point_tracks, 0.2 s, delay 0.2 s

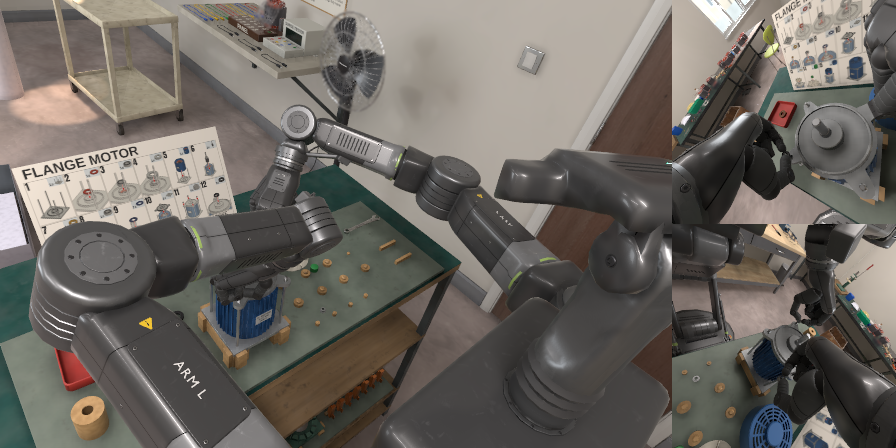R -118 23 897, -17 77 62, -30 56 -77, 0, tips 17 35 106, 19 56 108, 7 43 69, -10 41 61, -21 40 55. L -169 127 770, -17 76 62, 98 17 6, 0, tips 18 -35 107, 19 -56 107, 6 -43 68, -10 -41 61, -21 -40 55. Base. Camera 1664, 17 -76 -62
0: (282.2, 185.7, 0.822)
1: (278.3, 231.5, 0.905)
2: (274.4, 237.2, 0.889)
3: (0.017, 0.035, 0.106)
4: (0.019, 0.056, 0.108)
5: (0.007, 0.043, 0.069)
6: (-0.010, 0.041, 0.061)
7: (-0.021, 0.040, 0.055)
10: (240.3, 245.6, 0.695)
11: (243.4, 297.3, 0.771)
12: (231.9, 295.4, 0.769)
13: (0.018, -0.035, 0.107)
14: (0.019, -0.056, 0.107)
15: (0.006, -0.043, 0.068)
16: (-0.010, -0.041, 0.061)
17: (-0.021, -0.040, 0.055)
base: (0.000, 0.000, 0.000)

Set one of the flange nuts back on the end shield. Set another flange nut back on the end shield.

0: (260.1, 191.9, 0.804)
1: (257.6, 237.7, 0.887)
2: (254.6, 244.1, 0.871)
3: (0.018, 0.037, 0.105)
4: (0.019, 0.054, 0.107)
5: (0.006, 0.043, 0.069)
7: (-0.020, 0.040, 0.056)
10: (239.8, 245.7, 0.695)
11: (243.0, 297.4, 0.770)
12: (231.4, 295.6, 0.769)
13: (0.018, -0.037, 0.106)
14: (0.019, -0.054, 0.106)
15: (0.006, -0.043, 0.069)
